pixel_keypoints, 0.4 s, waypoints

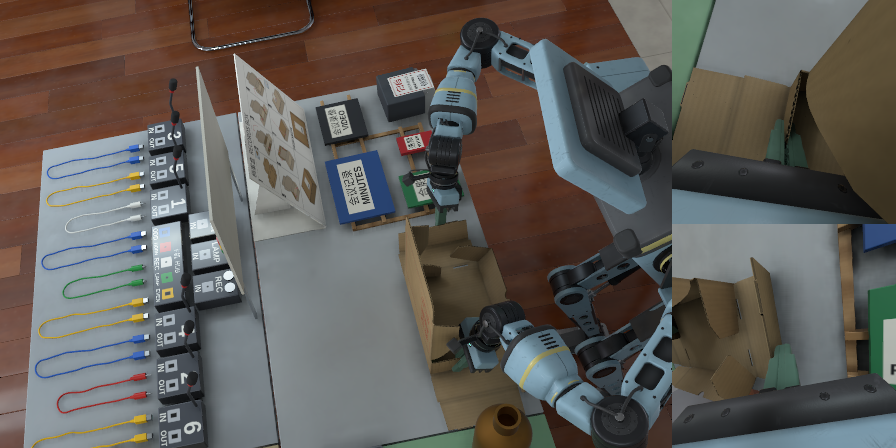R 259 6 1869, 1 85 52, -19 -51 84, 0. L 274 318 1691, -32 59 74, -19 -81 56, 2. Base. Camera 2407, -10 -55 -83

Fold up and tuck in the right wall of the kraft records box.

R607453502604517504602511503 L643675507619706506621716509 B500500500
